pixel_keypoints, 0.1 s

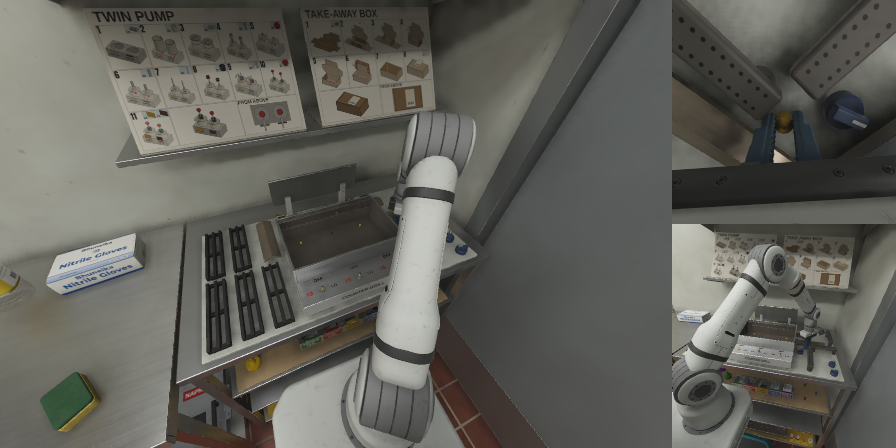R 232 3 888, 0 73 68, -30 65 -70, 17. Base. Camera 1542, 0 -73 -68

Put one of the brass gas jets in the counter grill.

R566461498560496492559502505 B500500500
